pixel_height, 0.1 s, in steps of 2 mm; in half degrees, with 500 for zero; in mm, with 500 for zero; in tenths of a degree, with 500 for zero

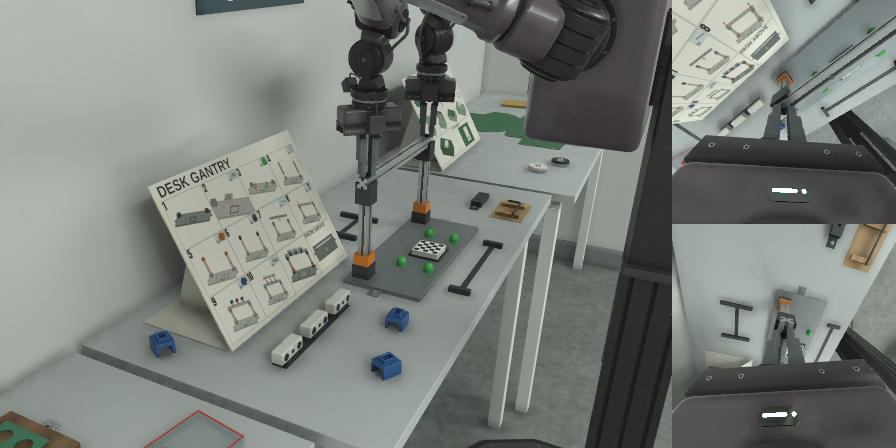R 218 383 1478, 0 100 0, 99 0 -15, 9. L 65 382 1183, 0 100 0, 95 0 32, 9. Base. Camera 1399, 1 39 92, 100 -2 0

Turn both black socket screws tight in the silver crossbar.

R426131507500558500492 L366169507500556500491 B500500500
